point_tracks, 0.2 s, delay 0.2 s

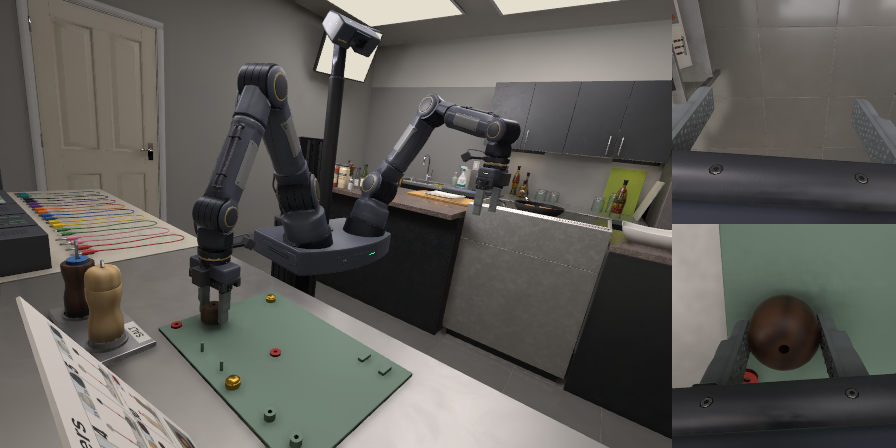R -270 193 732, -11 96 25, 84 23 -49, 52. L 443 -44 984, -11 96 25, 70 -10 70, 110. Base. Camera 1291, 11 -96 -25
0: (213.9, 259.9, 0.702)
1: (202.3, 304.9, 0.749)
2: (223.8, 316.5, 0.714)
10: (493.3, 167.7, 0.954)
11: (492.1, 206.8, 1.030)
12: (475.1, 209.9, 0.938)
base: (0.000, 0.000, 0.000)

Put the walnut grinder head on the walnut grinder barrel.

0: (182.2, 227.5, 0.679)
1: (174.3, 276.6, 0.725)
2: (190.5, 286.2, 0.692)
10: (493.2, 167.7, 0.955)
11: (492.0, 206.8, 1.030)
12: (475.1, 209.8, 0.938)
